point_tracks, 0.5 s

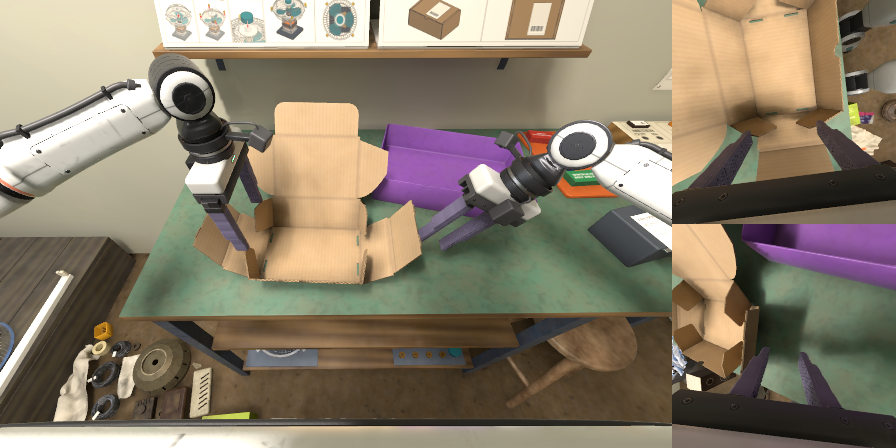R 201 29 534, -49 52 70, 87 33 36, 50. L -174 -9 526, 5 61 79, -4 80 -60, 109. Base. Head 0 52. Camera 514, 0 -62 -78
0: (486.9, 203.3, 0.451)
1: (421.2, 231.9, 0.522)
2: (446.5, 242.6, 0.547)
10: (224.8, 173.2, 0.430)
11: (239.4, 246.0, 0.487)
12: (255.0, 195.0, 0.565)
base: (0.000, 0.000, 0.000)
head: (-0.001, 0.902)

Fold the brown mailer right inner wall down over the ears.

0: (470.2, 201.4, 0.450)
1: (402.1, 225.8, 0.510)
2: (424.9, 239.3, 0.542)
10: (227.8, 180.6, 0.443)
11: (241.9, 250.8, 0.499)
12: (256.6, 200.3, 0.577)
